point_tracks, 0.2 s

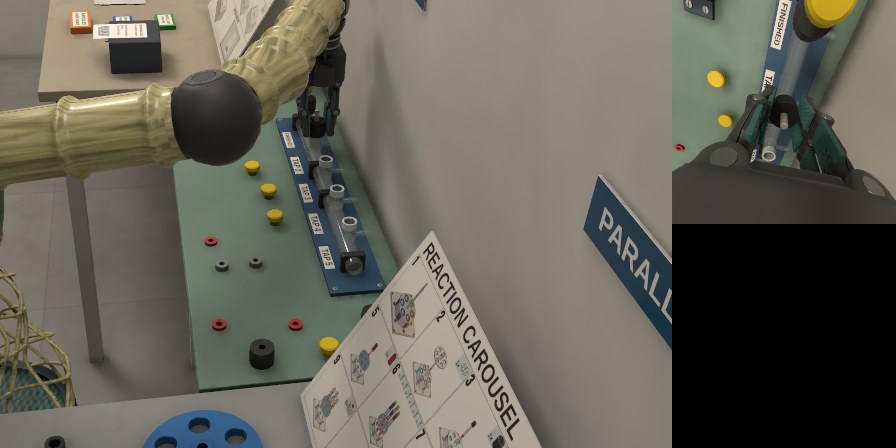R -35 -187 1614, -7 81 58, 98 -6 19, 31. Camera 881, 7 -81 -58
0: (319.5, 60.0, 1.545)
1: (301.8, 121.0, 1.609)
2: (329.4, 120.1, 1.619)

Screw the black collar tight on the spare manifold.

0: (319.2, 60.0, 1.545)
1: (303.4, 118.4, 1.618)
2: (327.6, 123.0, 1.610)
